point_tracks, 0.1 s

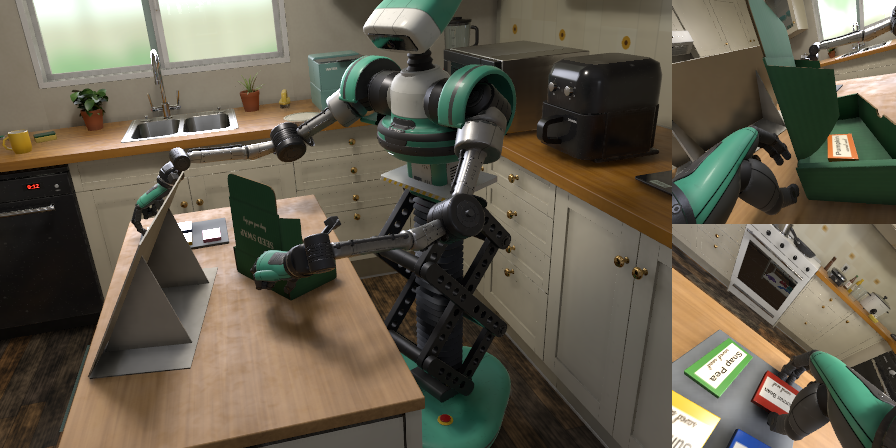R -533 15 1698, 7 92 38, -97 15 -19, 45, tips 15 17 125, 24 77 125, 6 77 125, -9 40 60, -21 40 54. L -130 132 1272, -6 64 77, 90 36 -23, 34, tips 15 -22 124, 23 -71 125, 7 -71 125, -10 -40 66, -21 -39 60. Base. Camera 1516, -8 -92 -39
0: (145.8, 189.7, 1.653)
1: (165.1, 226.5, 1.704)
2: (142.4, 229.9, 1.692)
3: (0.015, 0.017, 0.125)
4: (0.024, 0.077, 0.125)
5: (0.006, 0.077, 0.125)
6: (-0.009, 0.040, 0.060)
7: (-0.021, 0.040, 0.054)
10: (274.8, 250.1, 1.180)
11: (286.8, 287.7, 1.266)
12: (265.3, 278.2, 1.279)
13: (0.015, -0.022, 0.124)
14: (0.023, -0.071, 0.125)
15: (0.007, -0.071, 0.125)
16: (-0.010, -0.040, 0.066)
17: (-0.021, -0.039, 0.060)
base: (0.000, 0.000, 0.000)

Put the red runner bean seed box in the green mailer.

0: (145.9, 189.7, 1.653)
1: (162.6, 226.9, 1.703)
2: (145.0, 229.6, 1.693)
3: (0.016, 0.029, 0.123)
4: (0.023, 0.071, 0.124)
5: (0.006, 0.072, 0.124)
6: (-0.009, 0.041, 0.057)
7: (-0.021, 0.041, 0.052)
10: (274.8, 250.1, 1.181)
11: (286.7, 287.7, 1.266)
12: (265.3, 278.2, 1.279)
14: (0.024, -0.071, 0.125)
